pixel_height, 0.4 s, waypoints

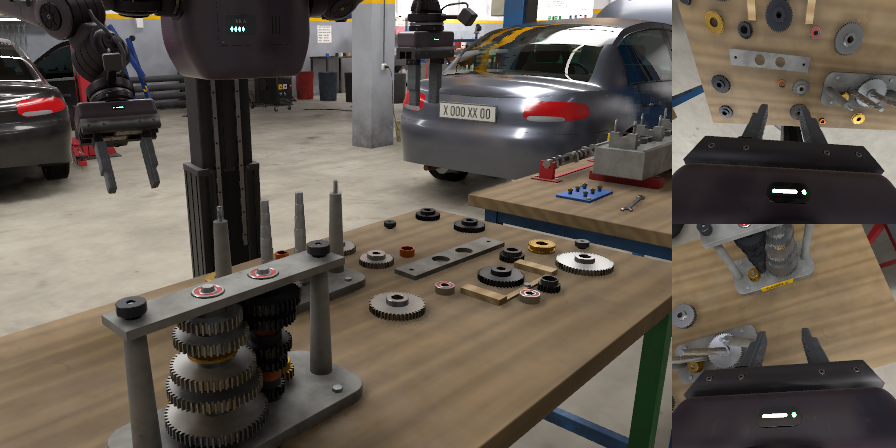R -296 195 876, 30 82 -48, -85 0 -52, 50. L 166 111 1194, 0 100 0, -74 0 -67, 46. Base. Camera 439, 0 29 96, 100 1 0

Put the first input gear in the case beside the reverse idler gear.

R132180244 L471153230475543492500 B500500500
